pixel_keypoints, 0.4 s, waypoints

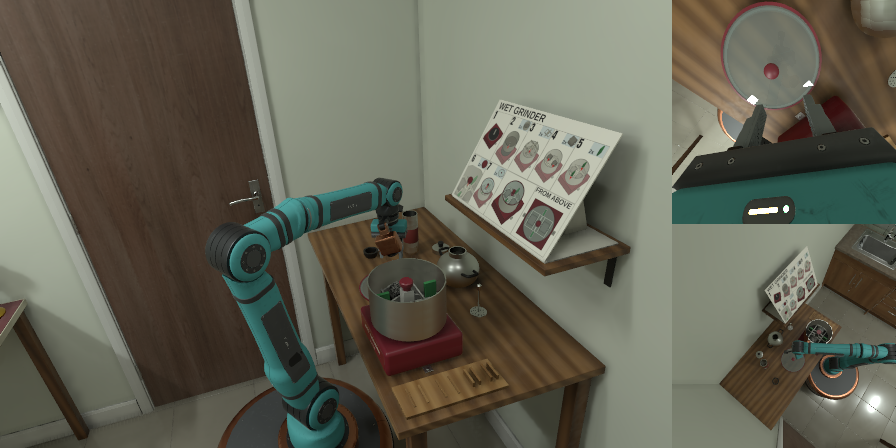R 185 101 1468, 13 90 42, 95 1 -32, 53. Camera 926, -12 -89 -45

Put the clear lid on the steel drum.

R549522550541566549562567551
